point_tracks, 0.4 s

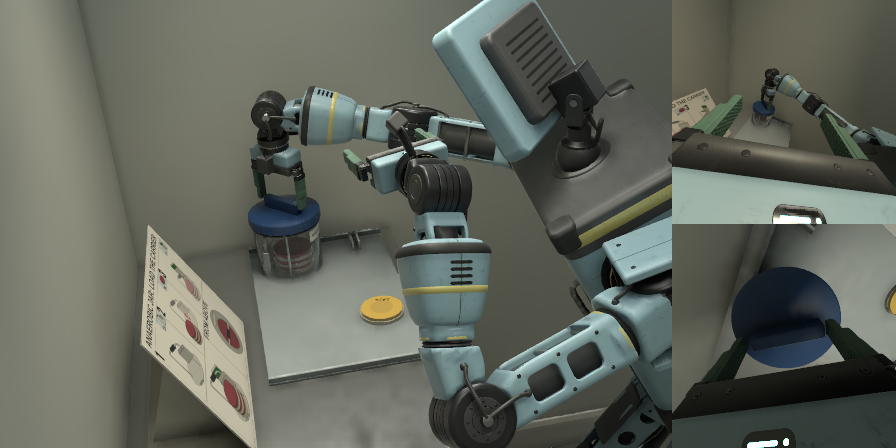R -122 -58 2114, 10 88 47, 77 23 -60, 110. L 77 -120 1475, -31 -35 88, 93 -29 21, 110. Base. Camera 1098, -10 -88 -46
0: (273.5, 147.5, 2.058)
1: (259.5, 190.8, 2.153)
2: (302.3, 203.1, 2.075)
10: (413.6, 169.2, 1.369)
11: (422.4, 134.5, 1.488)
12: (345.3, 157.4, 1.461)
base: (0.000, 0.000, 0.000)

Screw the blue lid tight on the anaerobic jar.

0: (292.0, 121.8, 2.052)
1: (270.6, 166.1, 2.140)
2: (314.2, 180.8, 2.065)
10: (413.9, 169.7, 1.369)
11: (422.6, 134.9, 1.488)
12: (345.5, 157.9, 1.461)
